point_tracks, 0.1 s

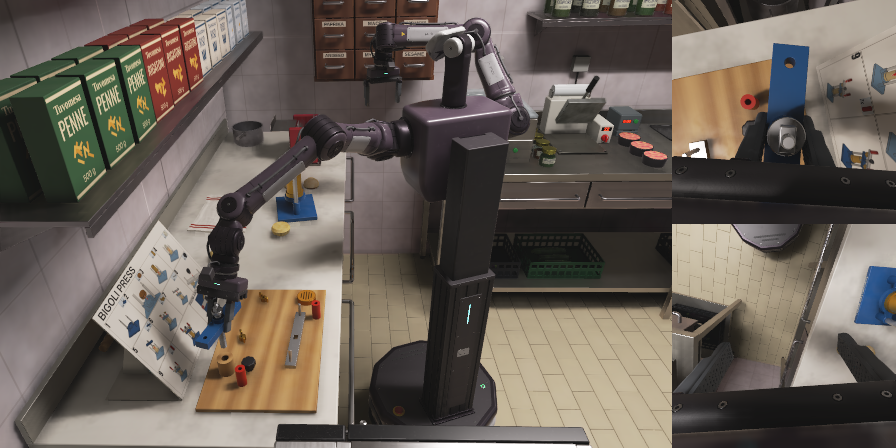R 172 -457 1820, 2 86 51, -95 18 -25, 110. L -282 244 1185, -11 99 12, -95 -14 29, 33. Base. Camera 973, -2 -86 -51
0: (382.3, 66.9, 1.759)
1: (397.6, 97.9, 1.836)
2: (365.1, 101.9, 1.804)
10: (222.6, 275.6, 1.170)
11: (208.8, 321.8, 1.192)
12: (228.0, 326.3, 1.177)
base: (0.000, 0.000, 0.000)

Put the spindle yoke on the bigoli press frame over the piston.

0: (382.3, 66.9, 1.759)
1: (397.6, 98.0, 1.837)
2: (365.1, 101.9, 1.804)
10: (224.6, 262.0, 1.176)
11: (216.3, 309.4, 1.194)
12: (223.4, 311.1, 1.188)
